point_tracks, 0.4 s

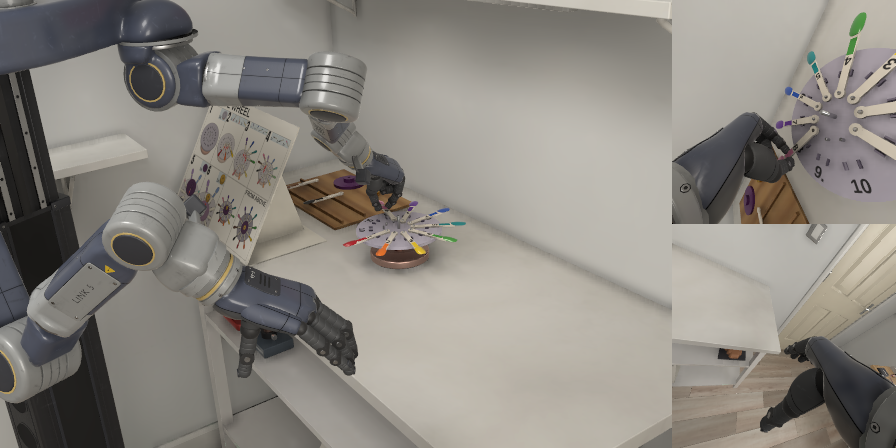R -47 155 862, 15 86 49, 99 -16 -2, 96, tips 15 -12 123, 21 106 124, 4 106 125, -13 107 122, -28 104 102. L 100 -41 1602, -4 71 70, -95 18 -24, 0, tips 15 -37 124, 16 -58 125, 7 -44 68, -10 -41 60, -20 -39 55. Base. Camera 1496, -7 -91 -41
0: (274.0, 271.5, 0.803)
1: (243.8, 367.0, 0.863)
2: (344.4, 351.0, 0.861)
3: (0.015, -0.012, 0.123)
4: (0.021, 0.106, 0.124)
5: (0.004, 0.106, 0.125)
6: (-0.013, 0.107, 0.122)
7: (-0.028, 0.104, 0.102)
10: (387.2, 160.0, 1.517)
11: (377.7, 204.6, 1.599)
12: (386.6, 202.9, 1.604)
13: (0.015, -0.037, 0.124)
14: (0.016, -0.058, 0.125)
15: (0.007, -0.044, 0.068)
16: (-0.010, -0.041, 0.060)
17: (-0.020, -0.039, 0.055)
base: (0.000, 0.000, 0.000)

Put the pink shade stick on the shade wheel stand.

0: (273.8, 271.6, 0.803)
1: (243.8, 367.1, 0.863)
2: (344.4, 351.0, 0.860)
10: (387.6, 162.9, 1.516)
11: (377.8, 206.7, 1.599)
12: (386.7, 205.0, 1.604)
13: (0.016, -0.042, 0.122)
14: (0.017, -0.052, 0.123)
17: (-0.020, -0.039, 0.056)
